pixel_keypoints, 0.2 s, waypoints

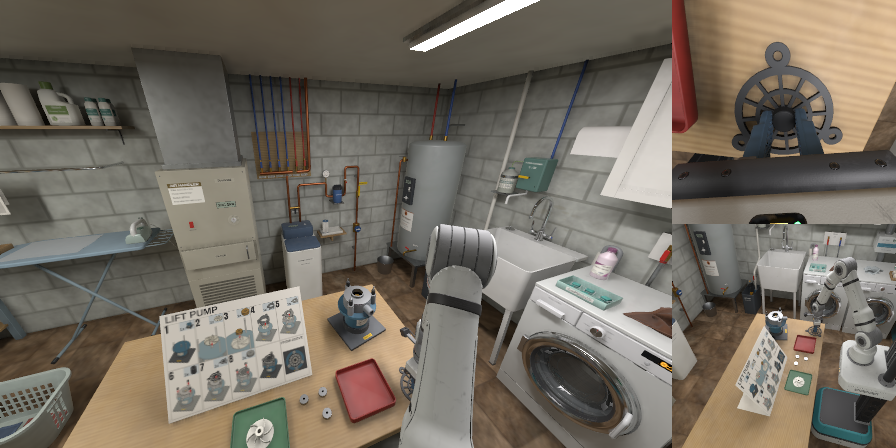R 267 519 727, 0 92 39, 84 -21 49, 24. Base. Camera 780, 0 -92 -39

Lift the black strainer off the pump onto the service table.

R586699500574744495586729505 B500500500
